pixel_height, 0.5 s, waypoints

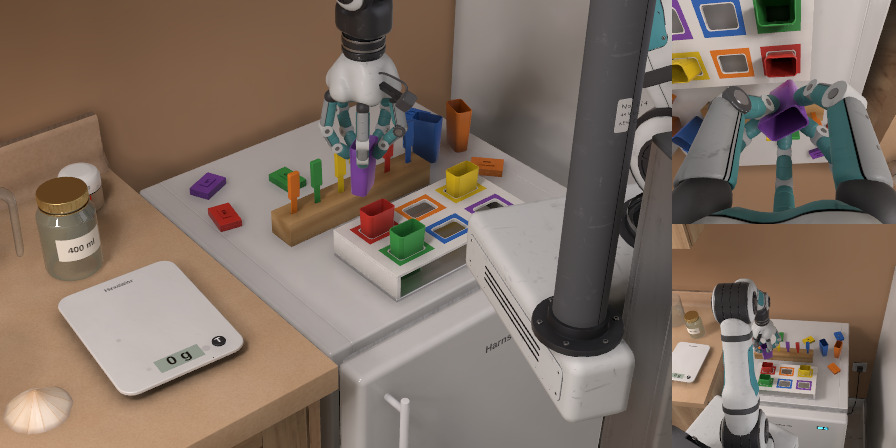R 27 826 1368, -1 100 0, -94 -1 34, 29, tips 0 -21 146, 29 -9 147, 13 19 146, -13 19 146, -29 -10 146. Base. Camera 1001, -1 57 82, 100 1 0

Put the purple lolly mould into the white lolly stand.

R494158134500564499485t500510494i484506493m494487493r507487493l516505493 B500500500
